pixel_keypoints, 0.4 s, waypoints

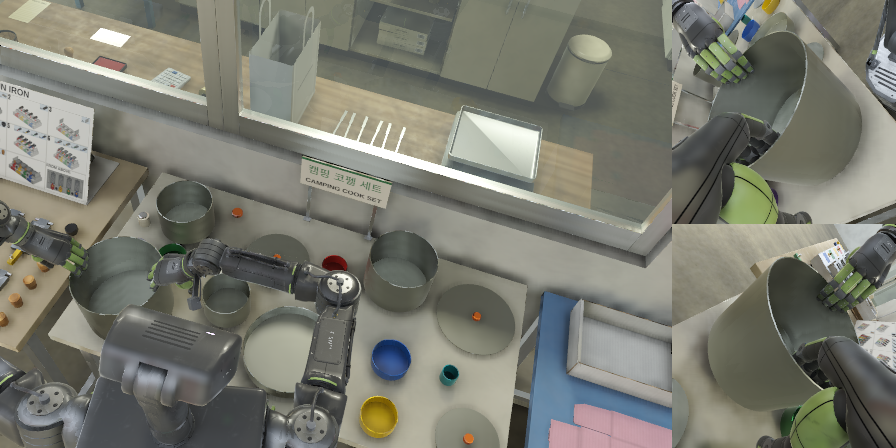R -395 160 1444, -8 45 89, -99 -11 -3, 62, tips 14 9 124, 21 87 125, 3 86 125, -13 87 121, -27 89 107. L -673 109 1452, -5 46 88, -97 -22 6, 60, tips 15 -9 124, 21 -85 125, 4 -84 125, -13 -85 122, -27 -88 109. Base. Camera 1441, 9 -61 -78

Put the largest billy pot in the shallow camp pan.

R354556464376588466348583467t500500500i500491500m501494499r501493500l498495502 L223520462228548464256558465t500500500i500505499m500503500r500506499l501508502 B500500500
